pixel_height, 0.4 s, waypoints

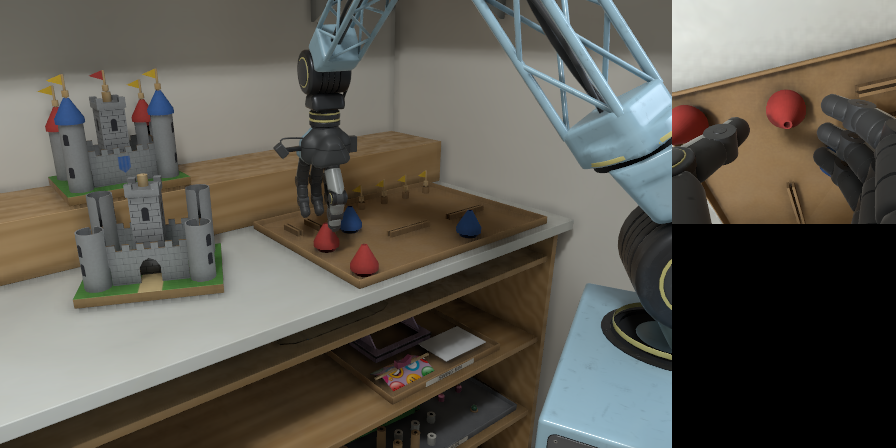R -26 365 1083, -1 100 2, -34 -2 94, 68, tips 0 -47 176, 30 44 178, 0 44 178, -30 44 178. Camera 455, -1 34 94, 100 2 0

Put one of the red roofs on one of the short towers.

R325237032501499501501t500500500i500500500m500500500r500500500
